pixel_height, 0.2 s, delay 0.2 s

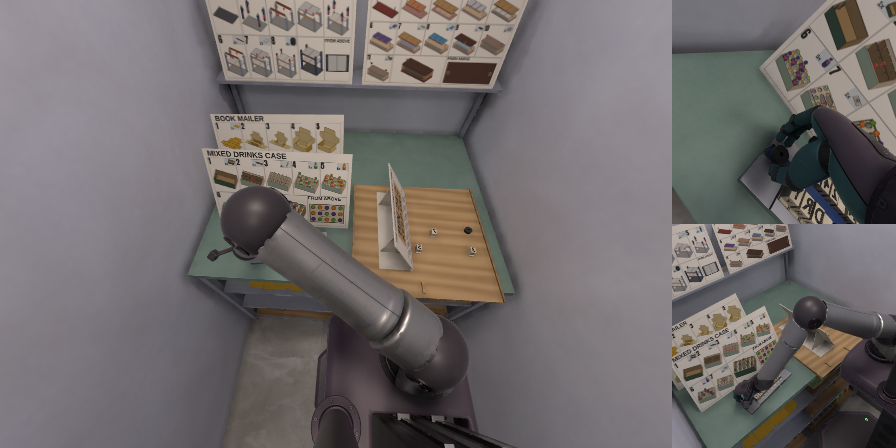R -302 797 414, -2 100 4, -37 -4 93, 33, tips 15 23 124, 24 71 126, 6 71 126, -10 41 66, -21 39 59. Base. Head 3 57. Camera 842, 0 84 54, 100 0 0

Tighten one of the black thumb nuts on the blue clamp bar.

R254245044499438499501t500500500i500501500m500500500r500500500l499500500 B500500500
